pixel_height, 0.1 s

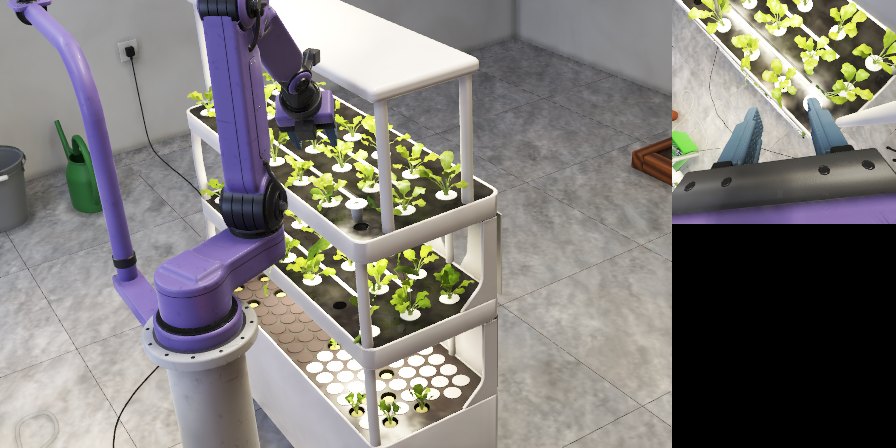R -94 711 1587, 9 79 61, 100 -4 -9, 52. Camera 898, -4 49 87, 100 8 0

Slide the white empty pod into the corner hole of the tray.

R321149162501518502500
